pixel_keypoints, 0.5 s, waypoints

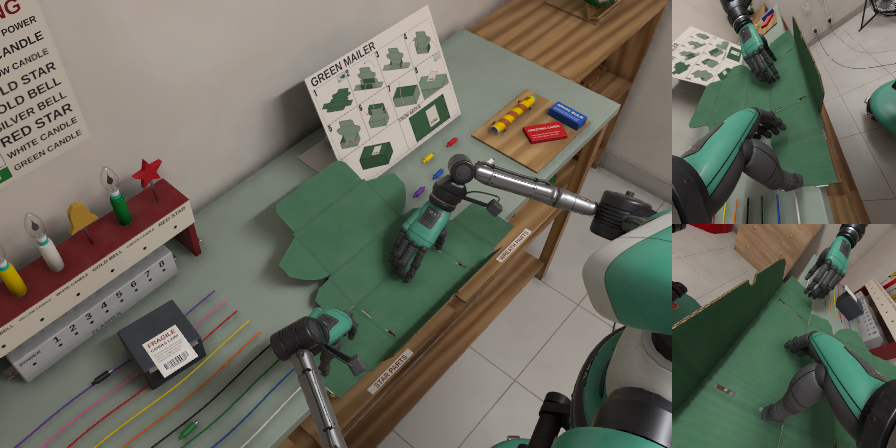R 189 79 1406, -3 65 76, -68 55 -49, 96, tips 15 -10 122, 21 105 124, 4 106 125, -13 107 122, -28 104 102. L 2 242 1233, 1 64 77, -49 67 -55, 76, tips 15 -1 124, 21 -92 126, 4 -92 126, -12 -93 122, -28 -94 108. Base. Camera 1142, 0 -64 -76

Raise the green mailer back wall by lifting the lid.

R588466468599503468560542472t500498501i499500500m500498501r500500500 L498653527483730525511672525t500500500i500500500m500500500r500500500l500500500 B500500500
